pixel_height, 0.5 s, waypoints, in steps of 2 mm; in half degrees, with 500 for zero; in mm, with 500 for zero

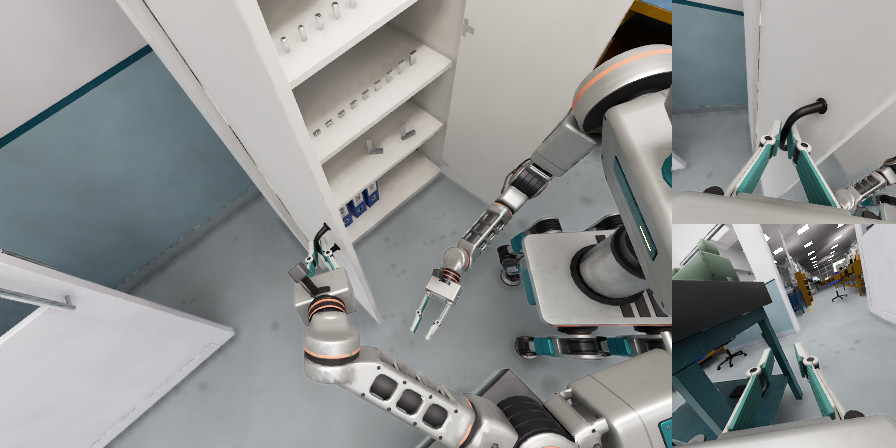R 59 1096 152, -54 3 -84, -82 19 54, 36. L -162 640 266, -22 49 84, 97 -1 25, 11. Camera 1689, -17 88 44, 98 19 0

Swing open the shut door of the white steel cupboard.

R407321280501502461500 L306256523500495501489
